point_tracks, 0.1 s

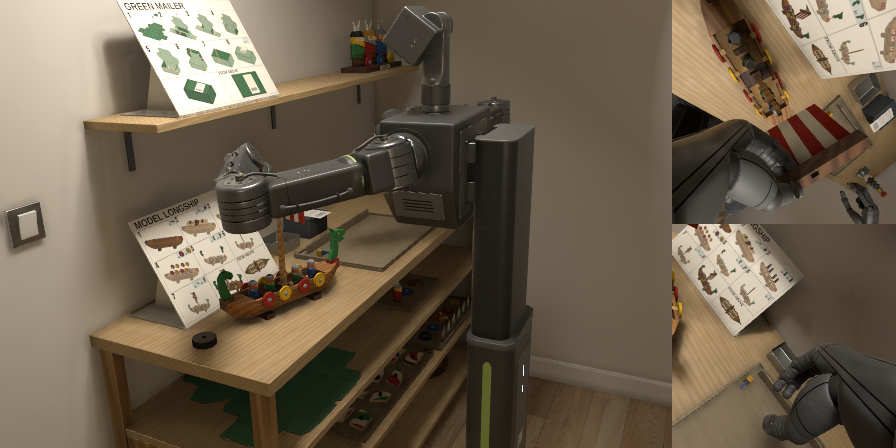R 80 -125 1965, 4 95 30, -97 -3 23, 25, tips 12 21 105, 19 58 106, 5 58 106, -8 34 55, -18 33 50. L -123 -98 1644, 51 -29 81, -4 -95 -32, 9, tips 14 -28 105, 20 -50 106, 6 -50 104, -9 -36 47, -18 -35 43. Base. Camera 1574, -4 -95 -30
0: (360.4, 141.6, 1.929)
1: (368.9, 181.4, 1.960)
2: (354.3, 181.1, 1.970)
3: (0.012, 0.021, 0.105)
4: (0.019, 0.058, 0.106)
5: (0.005, 0.058, 0.106)
6: (-0.008, 0.034, 0.055)
7: (-0.018, 0.033, 0.050)
10: (257.0, 196.3, 1.546)
11: (285.5, 178.3, 1.639)
12: (286.3, 189.4, 1.648)
13: (0.014, -0.028, 0.105)
14: (0.020, -0.050, 0.106)
15: (0.006, -0.050, 0.104)
16: (-0.009, -0.036, 0.047)
17: (-0.018, -0.035, 0.043)
base: (0.000, 0.000, 0.000)

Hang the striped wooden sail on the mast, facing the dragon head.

0: (360.4, 141.6, 1.929)
1: (368.9, 181.4, 1.959)
2: (354.3, 181.1, 1.970)
3: (0.012, 0.020, 0.104)
4: (0.020, 0.058, 0.106)
7: (-0.018, 0.033, 0.049)
10: (258.5, 215.2, 1.560)
11: (286.2, 197.8, 1.655)
12: (286.6, 205.4, 1.661)
13: (0.015, -0.046, 0.098)
14: (0.018, -0.038, 0.101)
15: (0.005, -0.043, 0.101)
